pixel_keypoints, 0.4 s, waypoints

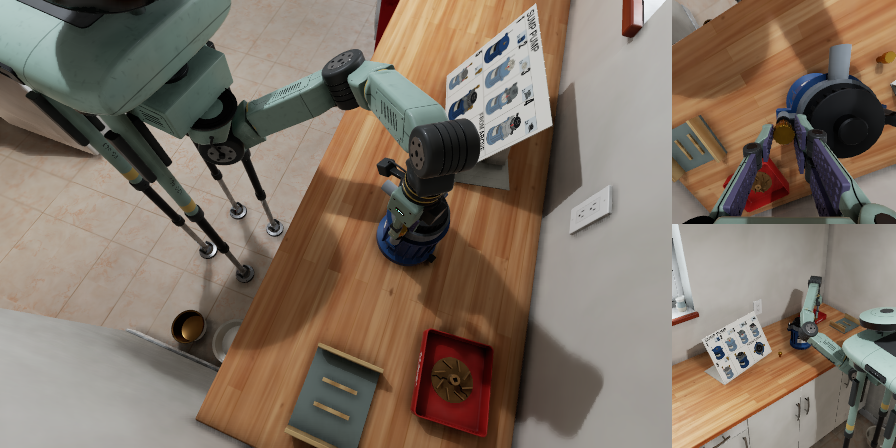R 130 4 638, -3 41 91, 74 -61 29, 26. Base. Camera 798, 2 -41 -91

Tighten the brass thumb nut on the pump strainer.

R580457500554516496574487504 B500500500
